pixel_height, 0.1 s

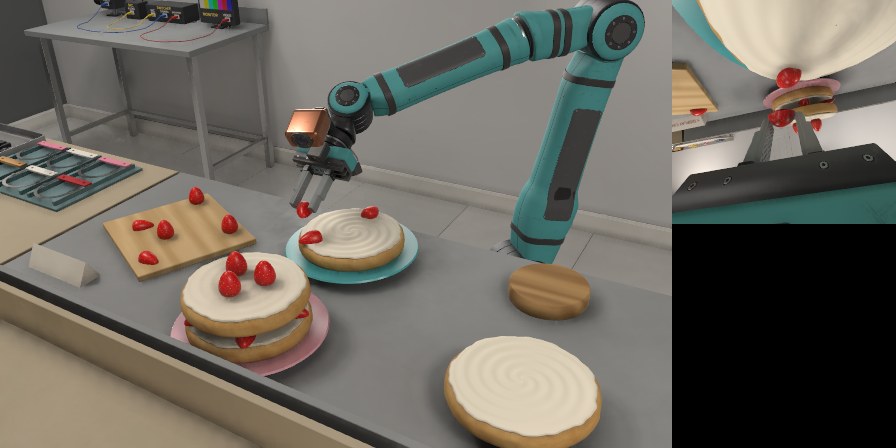R -88 572 1146, -43 58 -70, 85 0 -52, 32. Camera 699, -2 48 88, 100 5 0

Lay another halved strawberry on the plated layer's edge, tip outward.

R336217115500494500498
